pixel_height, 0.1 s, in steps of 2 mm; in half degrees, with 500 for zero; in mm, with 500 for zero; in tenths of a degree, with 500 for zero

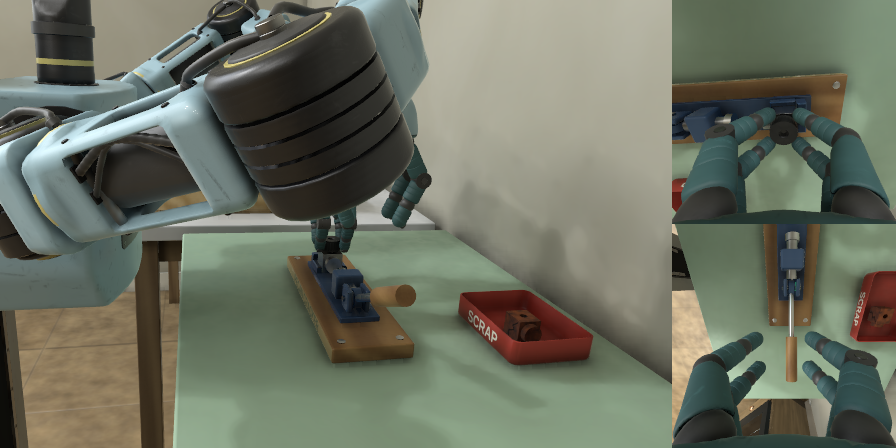R 45 150 597, 0 100 0, 97 0 24, 43, tips 19 -29 131, 19 30 131, -19 29 131, -19 -29 131. L 7 249 805, 0 100 0, -18 0 98, 17, tips 18 17 131, 19 -17 131, -19 -17 131, -19 17 131. Base. Camera 1186, 2 27 96, 100 -6 0

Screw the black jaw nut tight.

R368210518500500500499t500500500i500500500m500500500r500500500 L330237468500501500498t500497500i500503500m500503500r500498500 B500500500
